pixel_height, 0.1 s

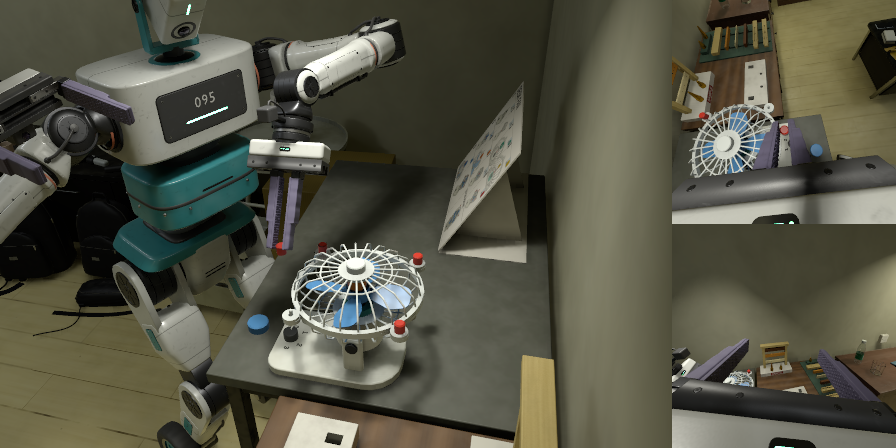R -326 272 634, 85 15 -50, -52 14 -85, 128. L -125 530 772, -15 81 -57, -96 1 27, 16. Base. Camera 773, -3 54 84, 100 6 0

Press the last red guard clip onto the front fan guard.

R081140501500500500500 L262261231499523501485 B500500500
